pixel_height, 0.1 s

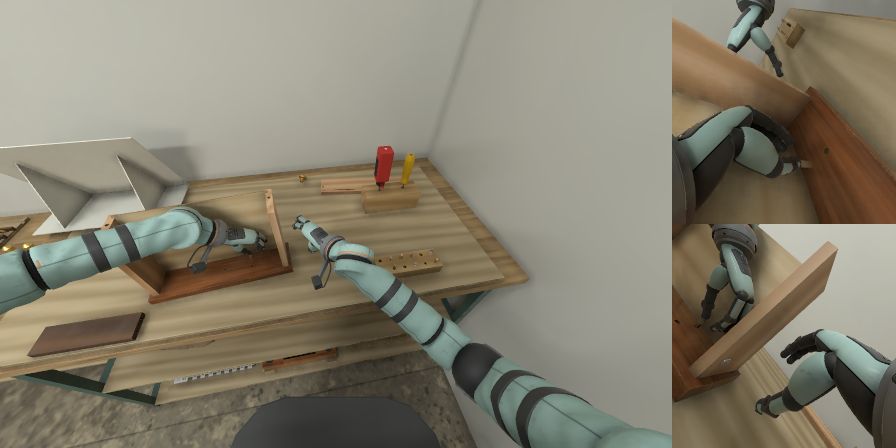R -87 486 411, -38 79 48, -51 -61 61, 62, tips 12 2 105, 18 76 105, 4 77 105. L -227 519 392, -1 97 23, -92 8 -38, 17, tips 11 -25 105, 18 -54 105, 4 -54 105. Base. Head 0 42. Camera 580, 0 72 69, 100 0 0

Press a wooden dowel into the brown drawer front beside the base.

R303237094500500500499t500499500i500500500m500500500 L254252051500500500501t502501500i500500500 B500500500
